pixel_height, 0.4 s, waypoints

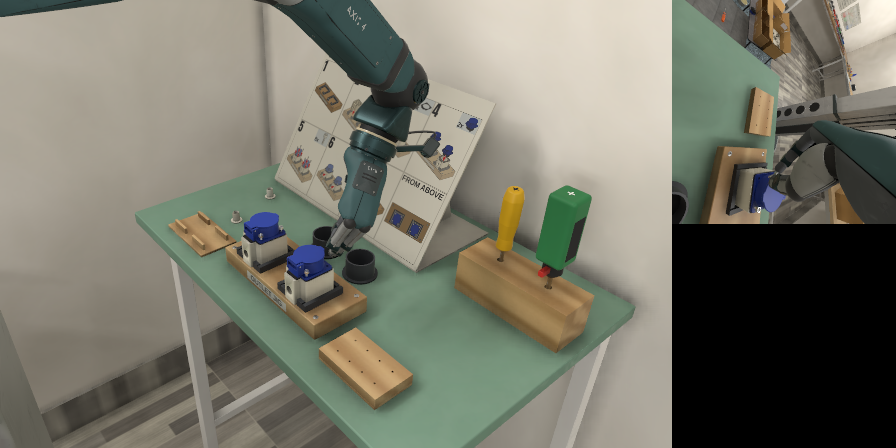R 3 481 700, -40 89 22, -12 18 -98, 0, tips 15 37 124, 16 57 125, 6 44 73. Base. Camera 608, 0 54 84, 100 -1 0

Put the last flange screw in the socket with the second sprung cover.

R331249111492506500500t500501500i500499499m500500500 B500500500
